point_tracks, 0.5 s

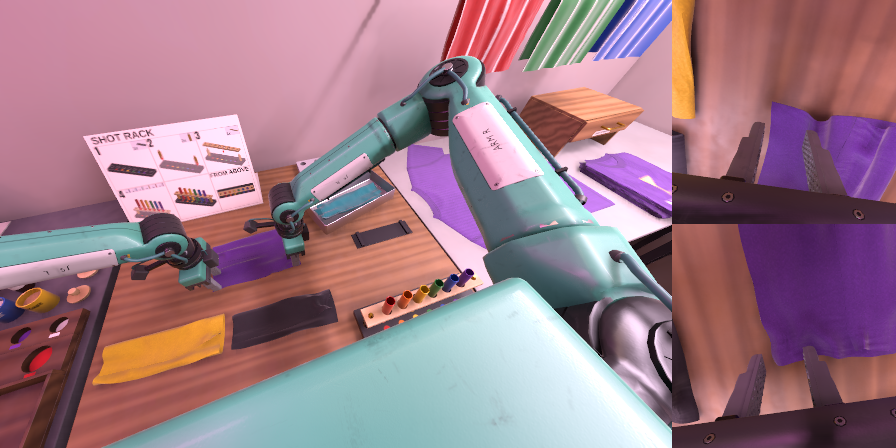R -122 92 649, -6 65 75, -33 -73 60, 36. L -325 149 605, 6 60 80, -33 -74 58, 36. Base. Camera 1418, 0 -64 -77
0: (289.1, 228.3, 0.559)
1: (295.0, 262.6, 0.633)
2: (290.9, 247.0, 0.666)
10: (189.0, 256.9, 0.509)
11: (214.5, 269.3, 0.621)
12: (214.8, 287.7, 0.588)
base: (0.000, 0.000, 0.000)

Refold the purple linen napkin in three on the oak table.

0: (289.4, 231.5, 0.566)
1: (295.3, 264.8, 0.641)
2: (291.2, 249.2, 0.674)
10: (190.4, 259.6, 0.515)
11: (215.3, 271.4, 0.628)
12: (215.7, 289.7, 0.595)
